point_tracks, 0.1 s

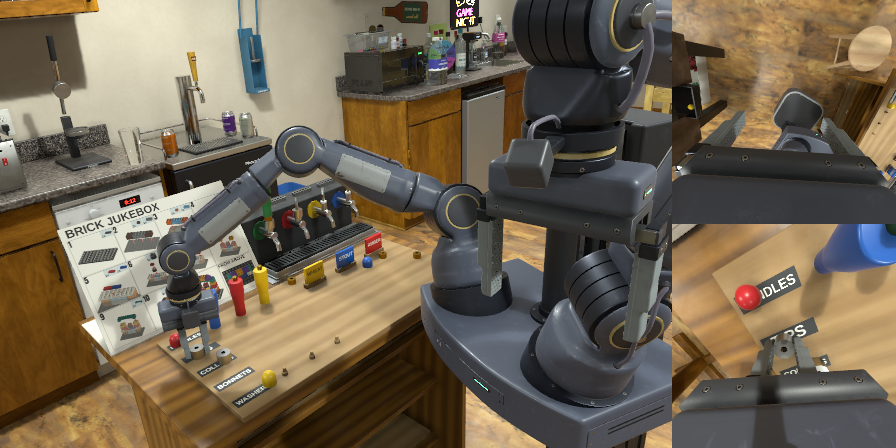R -293 264 1129, 8 92 37, 92 -22 33, 28. L 187 64 453, 9 92 38, -72 -21 66, 110. Base. Camera 674, -8 -92 -38
0: (185.0, 298.6, 1.084)
1: (184.2, 351.7, 1.121)
2: (207.3, 345.0, 1.137)
10: (567.4, 161.8, 0.407)
11: (486.3, 277.7, 0.496)
12: (640.8, 324.1, 0.410)
base: (0.000, 0.000, 0.000)

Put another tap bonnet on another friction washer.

0: (183.7, 287.9, 1.078)
1: (185.5, 341.1, 1.116)
2: (203.8, 335.4, 1.130)
10: (567.0, 161.8, 0.407)
11: (485.9, 277.7, 0.496)
12: (640.4, 324.2, 0.410)
